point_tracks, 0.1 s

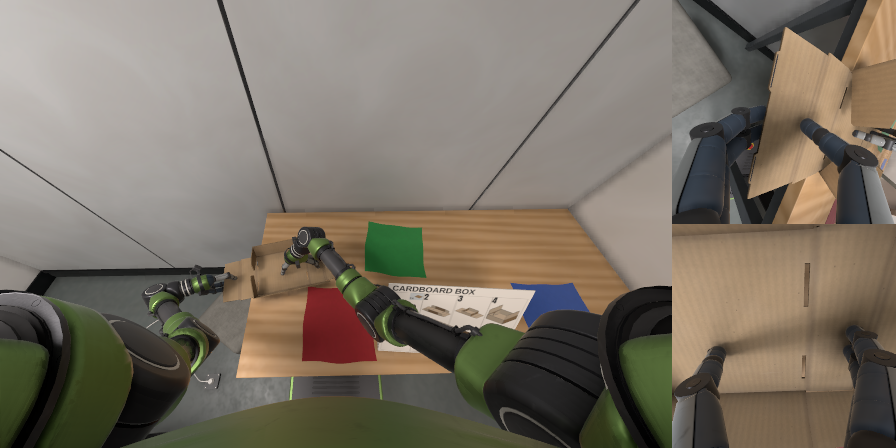R -152 187 951, 0 56 83, 96 -23 15, 126, tips 0 -75 145, 12 74 147, -12 74 147. L -441 239 929, 48 14 87, 74 -60 -31, 35, tips 0 27 146, 12 -25 147, -12 -25 146. Base. Camera 907, 0 -56 -83
0: (295.0, 254.5, 0.852)
1: (282.1, 271.6, 0.940)
2: (316.0, 262.7, 0.962)
3: (0.000, -0.075, 0.145)
4: (0.012, 0.074, 0.147)
5: (-0.012, 0.074, 0.147)
10: (199.7, 283.3, 0.825)
11: (232.6, 277.2, 0.920)
12: (224.8, 284.0, 0.937)
13: (0.000, 0.027, 0.146)
14: (0.012, -0.025, 0.147)
15: (-0.012, -0.025, 0.146)
base: (0.000, 0.000, 0.000)

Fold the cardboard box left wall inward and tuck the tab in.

0: (295.9, 256.9, 0.861)
1: (284.4, 273.5, 0.950)
2: (315.8, 265.2, 0.970)
3: (0.000, -0.071, 0.147)
4: (0.012, 0.068, 0.149)
5: (-0.012, 0.069, 0.149)
10: (202.7, 282.7, 0.827)
11: (235.2, 276.6, 0.923)
12: (227.4, 283.5, 0.940)
13: (0.000, 0.027, 0.145)
14: (0.012, -0.026, 0.147)
